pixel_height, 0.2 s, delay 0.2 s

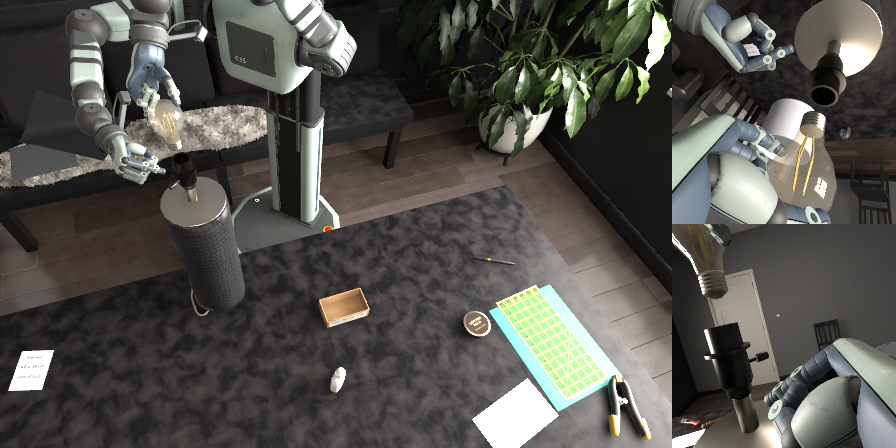R -316 726 649, 93 34 -16, -6 -27 -96, 0, tips 18 37 69, 14 42 105, 5 37 63, -8 34 56. L -262 551 625, 47 26 -84, 65 -74 14, 39, tips 13 -5 105, 12 -75 105, 5 -38 53, -8 -36 47. Camera 1200, 5 81 59, 100 -7 0

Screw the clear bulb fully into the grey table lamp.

R159169474500500500581t495453535i503547499m499550543r498551547 L163112649500500500484t501488500i501513500m500500500r500500500
